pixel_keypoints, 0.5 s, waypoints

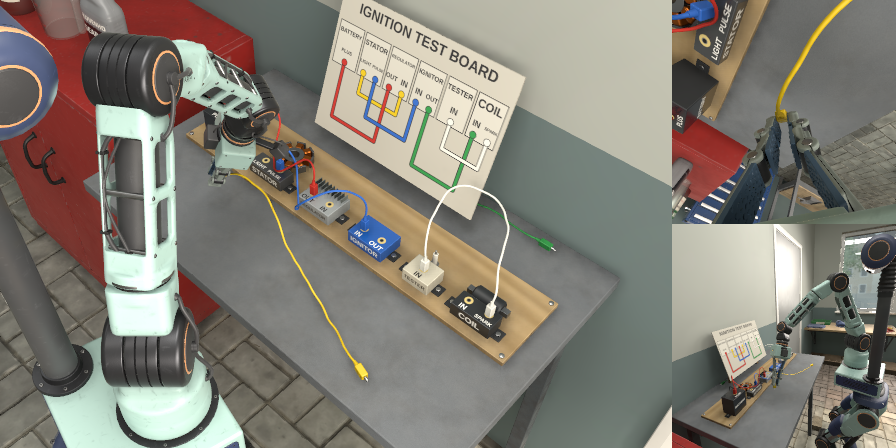R -231 -96 1459, -35 36 86, 6 93 -36, 12. Base. Camera 1123, 0 -68 -74

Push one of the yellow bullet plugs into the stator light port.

R395342520399386520404397523
